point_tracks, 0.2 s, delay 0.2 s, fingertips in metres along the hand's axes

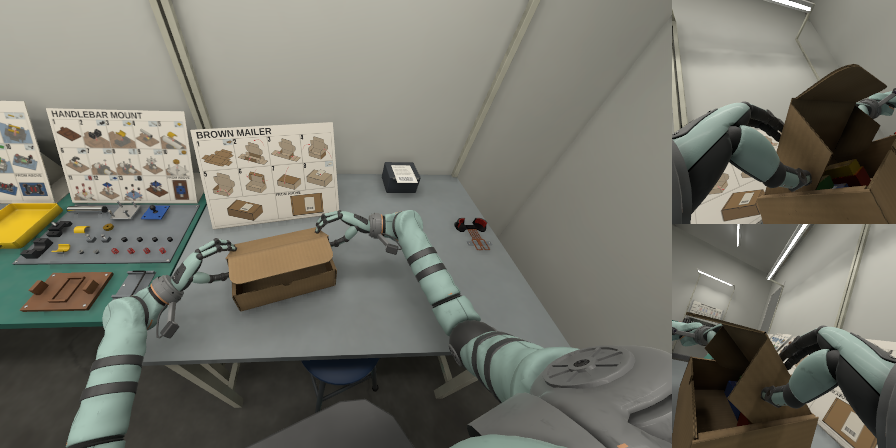R -27 33 612, -81 56 20, -59 -77 -23, 35, tips 12 16 105, 18 64 106, 4 63 105. L -245 86 562, 75 -3 66, -17 95 25, 52, tips 13 -7 104, 18 -71 105, 4 -71 105. Base. Head -22 40. Camera 1391, 4 -70 -71
0: (363.7, 208.9, 0.588)
1: (330.8, 244.1, 0.619)
2: (317.6, 227.4, 0.606)
3 thumb: (0.012, 0.016, 0.105)
4 index: (0.018, 0.064, 0.106)
5 middle: (0.004, 0.063, 0.105)
10: (166.6, 268.3, 0.483)
11: (228.2, 274.2, 0.571)
12: (230.2, 245.8, 0.553)
13 thumb: (0.013, -0.007, 0.104)
14 index: (0.018, -0.071, 0.105)
15 middle: (0.004, -0.071, 0.105)
base: (0.000, 0.000, 0.000)
head: (-0.384, 0.697)

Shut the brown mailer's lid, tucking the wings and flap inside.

0: (356.8, 196.8, 0.590)
1: (336.3, 242.5, 0.609)
2: (315.2, 225.7, 0.602)
3 thumb: (0.013, 0.009, 0.105)
4 index: (0.018, 0.069, 0.105)
5 middle: (0.004, 0.069, 0.105)
10: (169.1, 274.3, 0.492)
11: (230.4, 277.8, 0.581)
12: (230.8, 246.6, 0.555)
13 thumb: (0.014, 0.000, 0.104)
14 index: (0.018, -0.077, 0.105)
15 middle: (0.004, -0.076, 0.105)
